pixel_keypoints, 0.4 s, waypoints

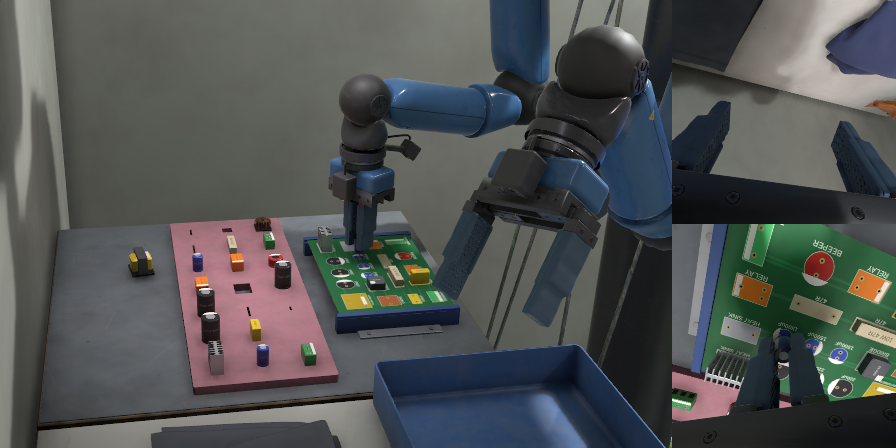R 36 22 1524, -3 91 41, 68 32 -66, 15. L 131 58 825, -46 87 -19, 61 15 -78, 94. Base. Camera 700, 3 -91 -41

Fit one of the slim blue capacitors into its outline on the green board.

R525420503515522501528533503 L714419500707625500608582500 B499500500
